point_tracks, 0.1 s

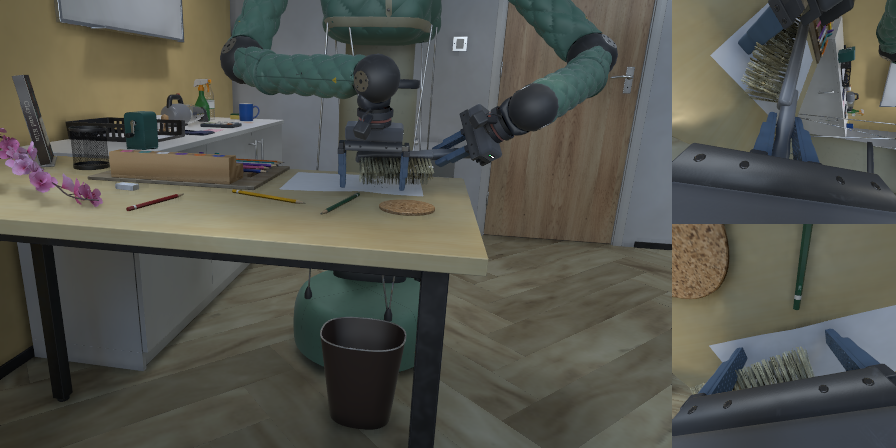R 75 -86 1032, 0 89 45, -99 -6 11, 110. L 224 -147 1076, -72 35 60, -11 -91 40, 22. Base. Camera 958, 2 -96 -27
0: (373.7, 123.9, 0.978)
1: (403.3, 182.8, 1.026)
2: (339.9, 179.6, 1.039)
10: (490.2, 128.3, 1.003)
11: (437.7, 146.2, 1.084)
12: (441.5, 162.8, 1.068)
base: (0.000, 0.000, 0.000)

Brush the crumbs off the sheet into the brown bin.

0: (374.5, 128.4, 0.979)
1: (403.9, 187.1, 1.027)
2: (340.6, 183.8, 1.041)
10: (489.6, 135.5, 1.008)
11: (438.2, 156.8, 1.084)
12: (440.0, 164.8, 1.076)
